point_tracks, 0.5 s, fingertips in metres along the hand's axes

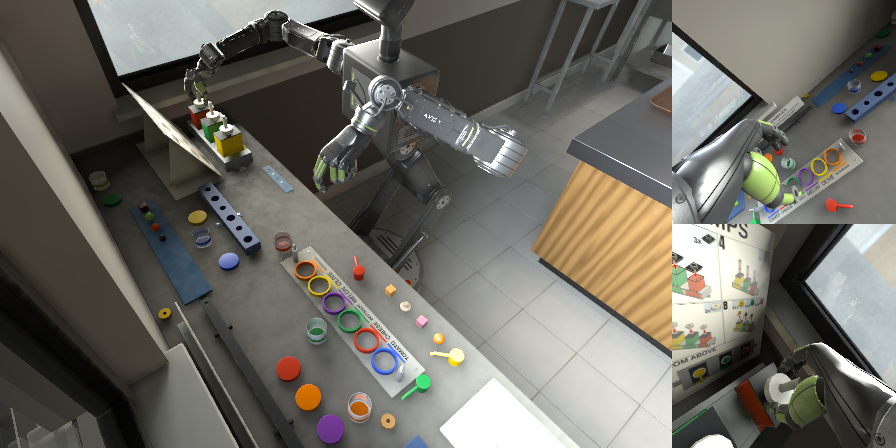R -524 -472 1558, 0 67 74, -88 -35 32, 39, tips 14 19 124, 24 72 126, 7 74 125, -10 43 56, -22 42 51. L 2 -102 939, -1 69 72, 84 -38 38, 59, tips 15 -10 124, 24 -84 126, 7 -84 125, -10 -40 66, -21 -39 59. Base. Camera 962, 1 -68 -73
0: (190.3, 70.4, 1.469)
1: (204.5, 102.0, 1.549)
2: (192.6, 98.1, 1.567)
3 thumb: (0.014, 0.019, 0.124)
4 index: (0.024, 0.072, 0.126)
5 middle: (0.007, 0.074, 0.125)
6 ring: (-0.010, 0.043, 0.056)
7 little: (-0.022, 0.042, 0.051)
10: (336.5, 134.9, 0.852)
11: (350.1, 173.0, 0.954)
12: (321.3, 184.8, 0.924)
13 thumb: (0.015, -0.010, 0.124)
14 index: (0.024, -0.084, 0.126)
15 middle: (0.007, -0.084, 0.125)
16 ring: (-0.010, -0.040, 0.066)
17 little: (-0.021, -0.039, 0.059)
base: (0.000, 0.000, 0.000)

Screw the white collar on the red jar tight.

0: (188.9, 70.5, 1.468)
1: (196.9, 103.3, 1.543)
2: (198.4, 97.1, 1.573)
3 thumb: (0.018, 0.045, 0.118)
4 index: (0.022, 0.058, 0.123)
5 middle: (0.006, 0.060, 0.121)
7 little: (-0.021, 0.041, 0.051)
10: (336.4, 135.1, 0.852)
11: (350.0, 173.2, 0.954)
12: (321.2, 184.9, 0.924)
14 index: (0.024, -0.085, 0.126)
17 little: (-0.022, -0.039, 0.059)
